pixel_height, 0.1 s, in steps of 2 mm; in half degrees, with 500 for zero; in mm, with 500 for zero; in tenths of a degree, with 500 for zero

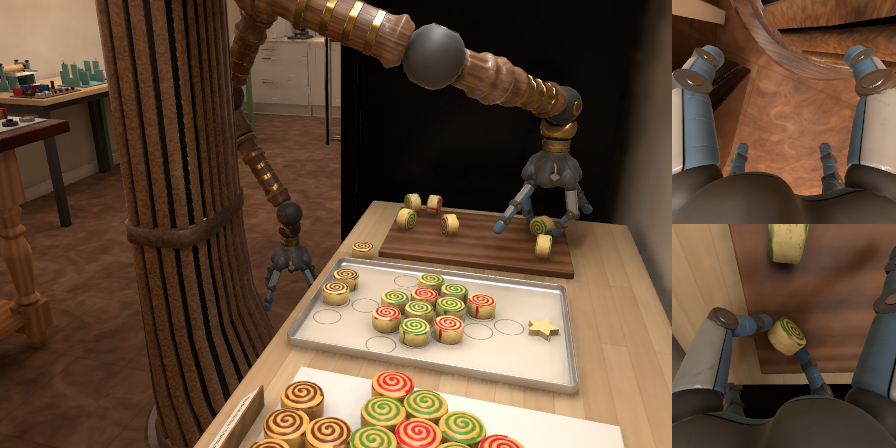R 494 512 1246, 0 100 0, -46 0 89, 52, tips 0 -36 178, 145 0 158, 0 35 179, -143 0 161. L -150 918 1646, -1 100 0, -63 0 -77, 195, tips 0 110 179, 110 0 179, 0 -110 179, -110 0 179. Base. Camera 1442, 0 38 93, 100 0 0

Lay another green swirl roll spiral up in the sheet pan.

R543224465500500500491t500504501i502500500m500495500r497500497 L291292262 B500500500
